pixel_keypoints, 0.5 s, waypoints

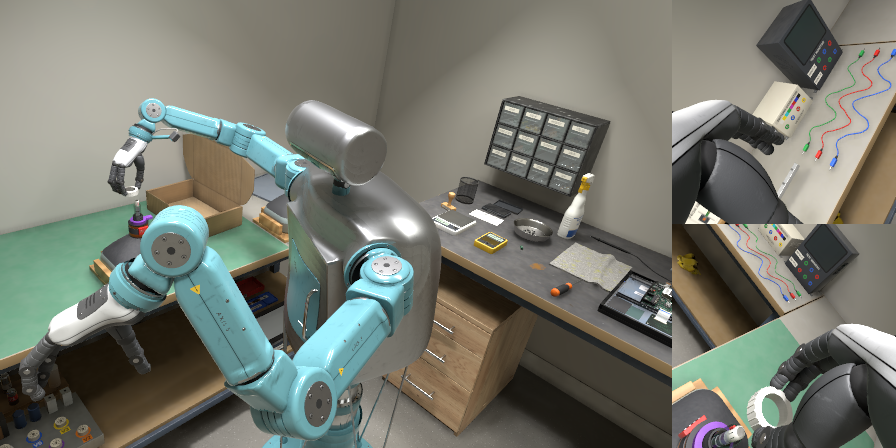R -577 -102 1362, -13 88 47, -48 36 -80, 36, tips 15 22 125, 24 72 125, 7 72 125. L -306 189 612, -12 88 47, 92 -7 39, 96, tips 15 12 123, 21 -106 124, 4 -106 125. Base. Camera 909, 12 -88 -47

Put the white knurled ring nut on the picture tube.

R299400520307455514296462523t501510498i499495499m500494498 L246608500 B500500500
